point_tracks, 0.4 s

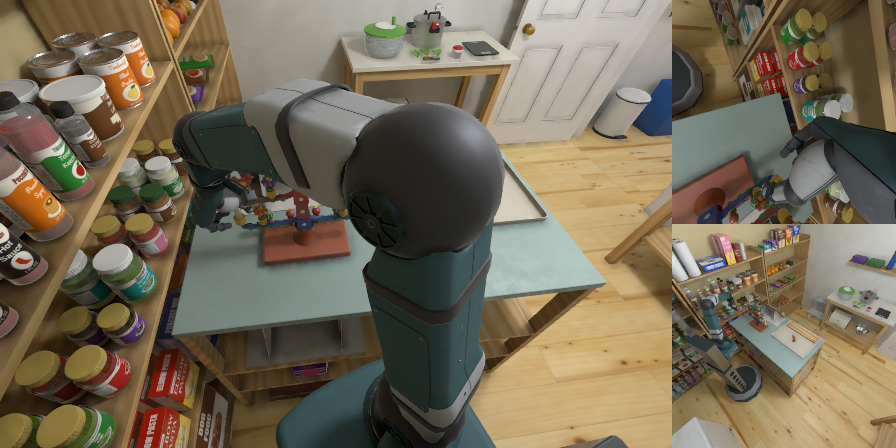R -208 -14 655, 32 15 94, -80 57 18, 26, tips 15 18 125, 16 76 125, 6 43 74. Base. Head -23 49. Camera 776, 0 -66 -75
0: (193.6, 204.6, 0.543)
1: (244.2, 209.9, 0.651)
2: (227.7, 222.6, 0.659)
3: (0.015, 0.018, 0.125)
4: (0.016, 0.076, 0.125)
5: (0.006, 0.043, 0.074)
base: (0.000, 0.000, 0.000)
head: (-0.399, 0.850)

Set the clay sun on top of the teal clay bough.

0: (194.1, 204.1, 0.544)
1: (244.7, 209.7, 0.652)
2: (228.3, 222.2, 0.660)
base: (-0.025, 0.002, -0.166)
